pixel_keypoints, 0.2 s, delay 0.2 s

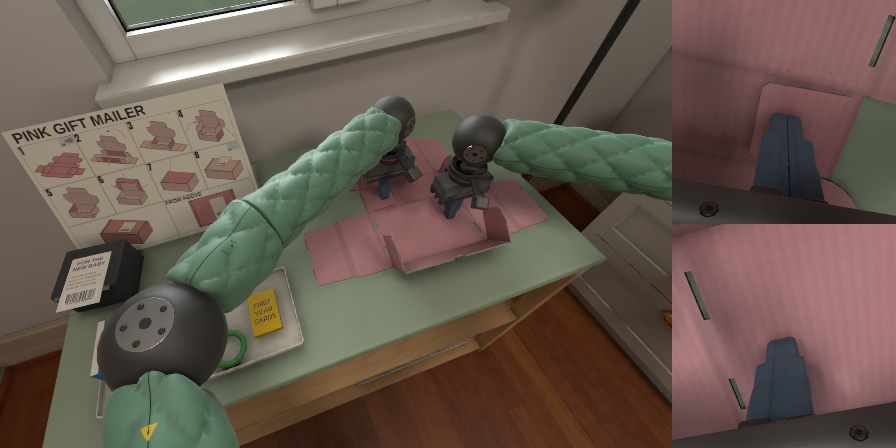R 268 -26 703, 6 60 80, -96 26 -12, 0. L 119 -75 740, 6 60 80, -96 25 -12, 0. Base. Camera 579, -6 -60 -80

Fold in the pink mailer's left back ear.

R625431509615483508607487508 L553373440537436453561435443 B500500500
